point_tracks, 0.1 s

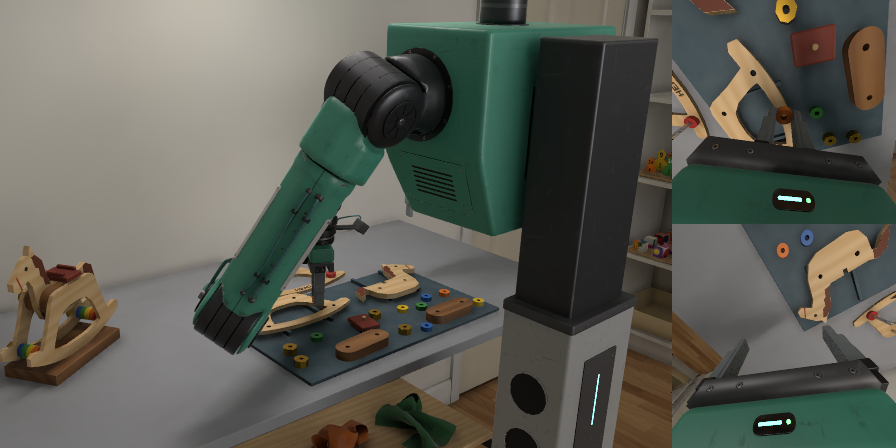R 231 -35 1742, -2 95 31, -95 8 -31, 110. L -37 148 1495, -2 95 31, 16 30 -94, 22. Base. Camera 673, 2 -95 -31
0: (435.0, 159.2, 1.706)
1: (456.0, 206.4, 1.763)
2: (406.8, 210.3, 1.722)
10: (317.5, 239.9, 1.458)
11: (318.3, 299.4, 1.475)
12: (315.4, 291.2, 1.515)
base: (0.000, 0.000, 0.000)

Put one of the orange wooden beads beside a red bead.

0: (434.9, 159.2, 1.706)
1: (455.9, 206.4, 1.763)
2: (406.8, 210.3, 1.722)
10: (301.3, 222.1, 1.504)
11: (300.5, 279.1, 1.525)
12: (301.5, 273.3, 1.556)
